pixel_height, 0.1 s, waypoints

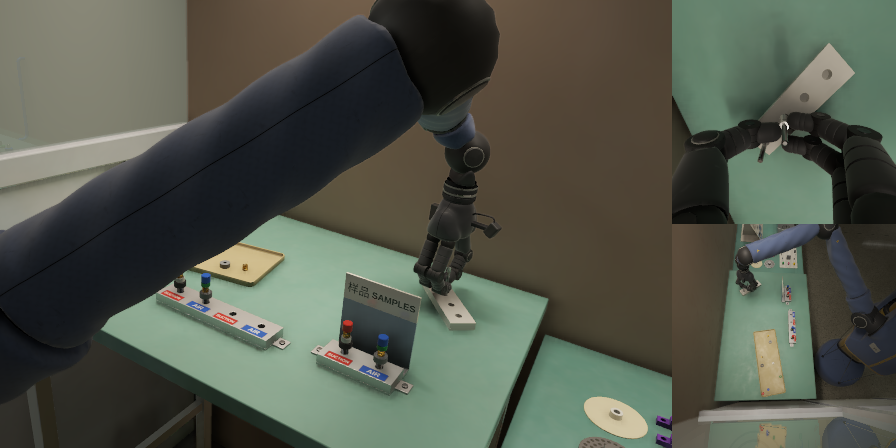R 248 470 902, 0 100 0, -68 0 -73, 2, tips 0 -14 158, 15 13 160, -15 8 159. Base. Camera 501, 3 37 93, 100 -9 0

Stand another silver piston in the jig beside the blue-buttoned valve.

R442278046500500500498t500503499i500496498m500500500 B500500500
